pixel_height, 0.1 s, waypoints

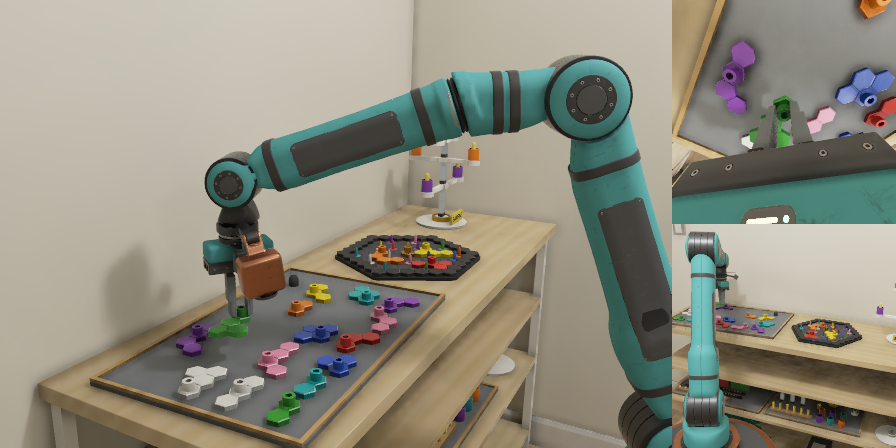R -163 434 1048, 0 100 0, 92 0 39, 17. Camera 511, 0 26 97, 100 0 0

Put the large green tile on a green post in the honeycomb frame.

R255295088500500500483
